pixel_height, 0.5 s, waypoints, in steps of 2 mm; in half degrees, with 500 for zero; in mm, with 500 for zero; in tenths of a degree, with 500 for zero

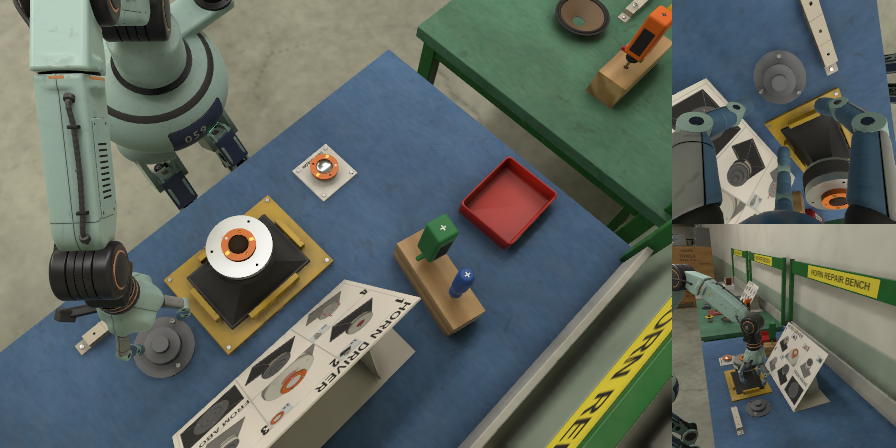R -293 912 214, 0 100 -1, 29 1 96, 78, tips 0 -47 147, 41 24 147, -41 24 146. Base. Camera 1909, 1 92 39, 100 -1 0

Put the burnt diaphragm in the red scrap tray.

R183276524501500500500t500499500i501500499m499500500 B499500500
